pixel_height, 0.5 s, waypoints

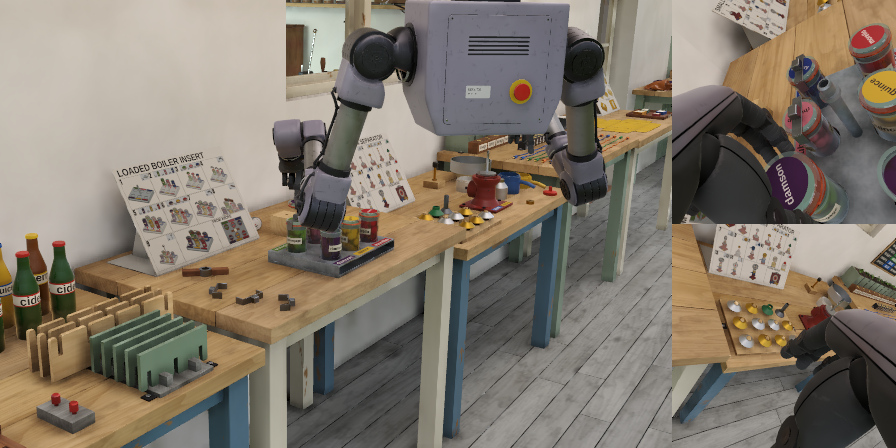R 526 392 2200, -1 100 6, -19 -6 98, 96, tips 15 -12 123, 26 105 124, 5 106 125, -16 106 122, -40 102 103. L -85 531 2063, -1 100 1, -15 0 -99, 50, tips 13 -14 124, 23 -78 125, 5 -80 125, -12 -44 56, -28 -40 51. Base. Camera 709, 0 28 96, 100 -2 0

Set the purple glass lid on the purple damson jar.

Rt500500500 L322214149500536500485t507452482i498525494m500525492r500500500l500500500 B500500500
